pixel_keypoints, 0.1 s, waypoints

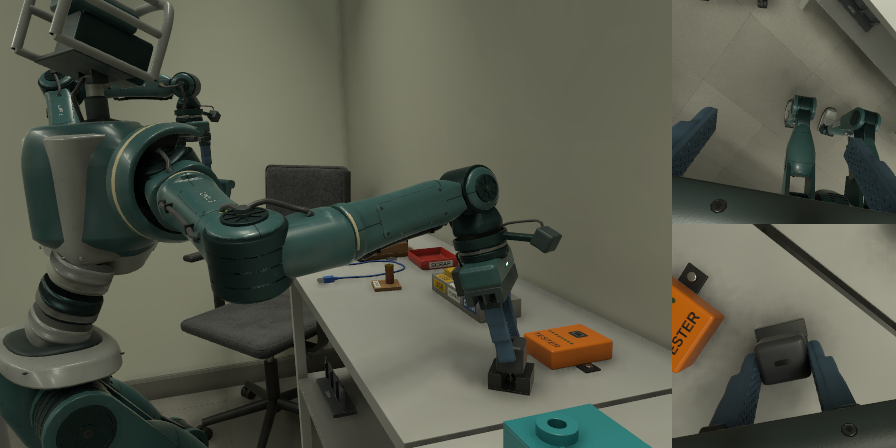R 226 158 723, 28 96 7, -44 19 -88, 39. L -355 -135 1395, 6 98 20, 67 11 -73, 110. Base. Camera 364, -6 -98 -20

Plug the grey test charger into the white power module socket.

R647518498673640492668659505 B500500500
